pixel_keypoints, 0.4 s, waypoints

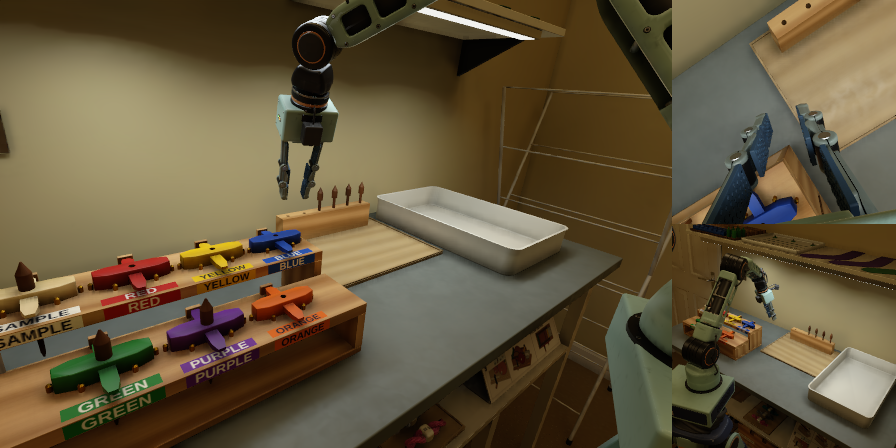R -83 -74 752, -20 73 65, 93 -6 35, 32. Base. Camera 409, 7 -93 -36

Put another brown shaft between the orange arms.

R483361685467426677488427666
